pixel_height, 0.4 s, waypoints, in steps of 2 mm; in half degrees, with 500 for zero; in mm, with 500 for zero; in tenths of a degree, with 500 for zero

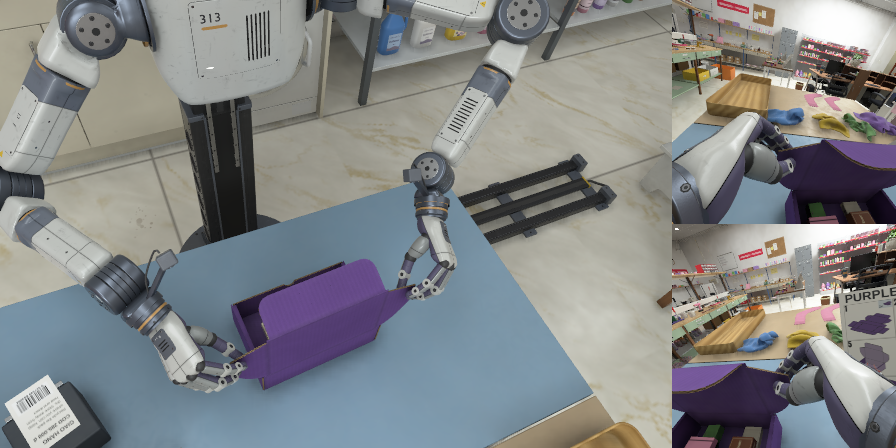R -86 844 313, 78 62 7, 22 -17 -96, 5, tips 15 37 125, 21 57 126, 4 57 125, -12 55 122, -27 57 109. L 208 844 460, -52 62 -58, -64 17 75, 8, tips 16 -35 124, 21 -57 126, 4 -57 125, -13 -57 121, -27 -57 109. Base. Camera 1856, 7 81 57, 100 -9 0

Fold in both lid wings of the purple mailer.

R235361506501500501495t501507498i500494500m501496500r500493500l500494500 L407288506501501501492t499497500i500507499m500504500r500507500l500505500 B500500500
